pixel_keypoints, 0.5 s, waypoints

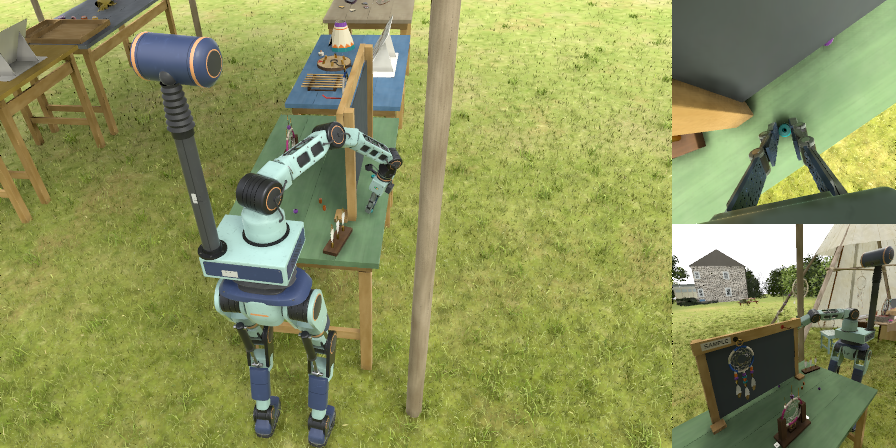R 147 -73 2232, -25 64 73, 49 -56 67, 21. Base. Camera 1360, -5 -78 -62

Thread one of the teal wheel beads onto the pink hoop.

R543439443532471450536466445 B500500500
